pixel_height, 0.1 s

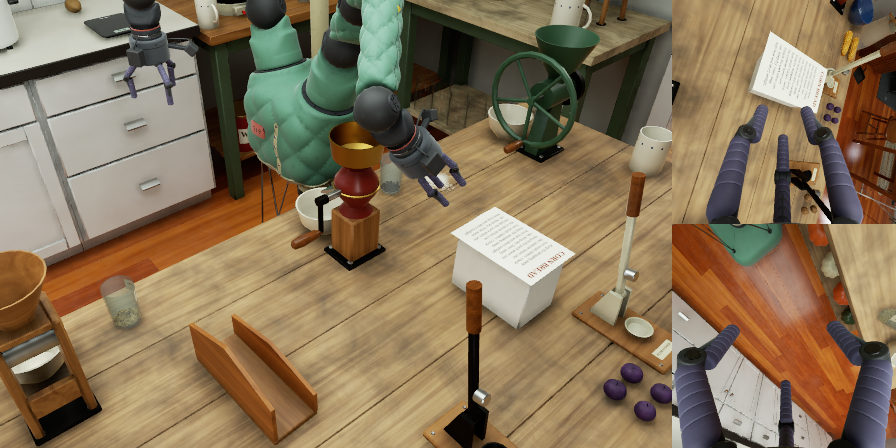R -421 632 1291, 0 100 0, 63 0 -78, 102. L 214 654 937, 60 78 17, 79 -61 -3, 45. Camera 958, 0 62 78, 100 0 0

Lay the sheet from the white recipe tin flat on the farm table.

R159095326 L459217248497481484501
